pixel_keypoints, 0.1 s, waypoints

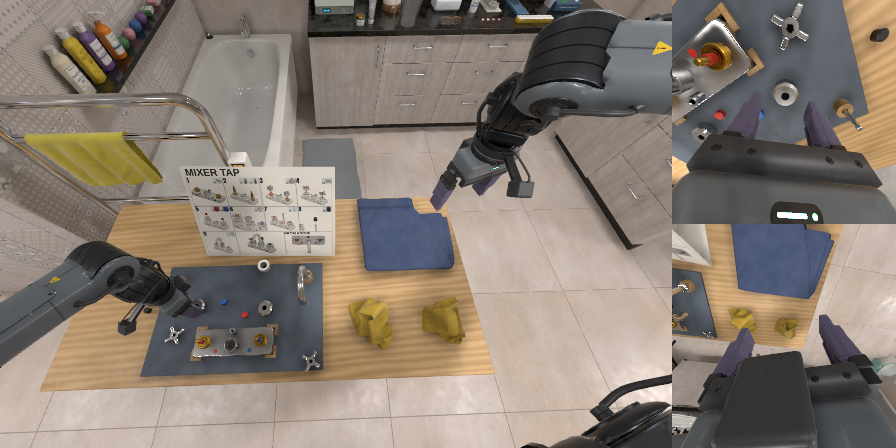R 256 -61 528, 0 49 87, 94 -31 17, 94. L -398 216 686, 0 49 87, -77 -56 32, 60. Base. Camera 1636, 0 -49 -87

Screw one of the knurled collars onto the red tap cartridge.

R651392501 L330602524347604520364632522 B500500500
